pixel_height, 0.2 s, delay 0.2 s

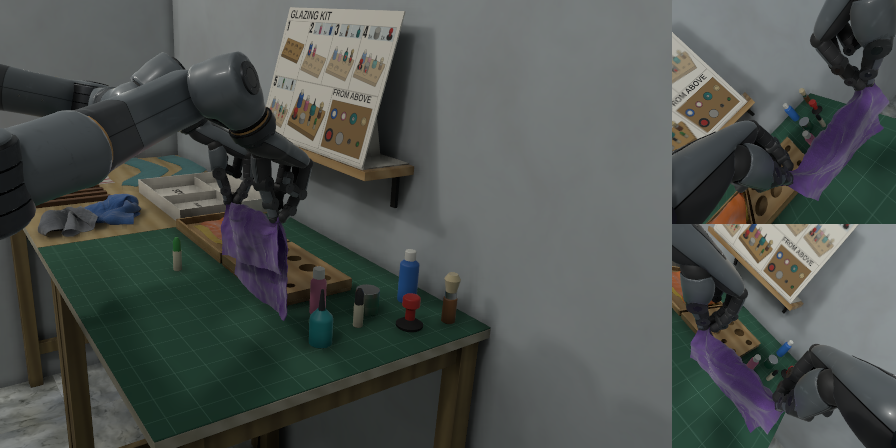R -77 285 901, -1 100 -1, 69 1 72, 0, tips 15 41 124, 23 47 123, 6 50 124, -14 43 56. L -170 306 1043, -1 100 1, -93 0 -38, 0, tips 16 -43 124, 24 -57 124, 6 -55 126, -14 -43 56. Base. Camera 531, 1 32 95, 100 -5 0

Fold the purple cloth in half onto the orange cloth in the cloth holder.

R271201253t509540477i498482491m500482489r500500500 L227188231500500500500t508459476i498518492m500523486r500500500 B500500500
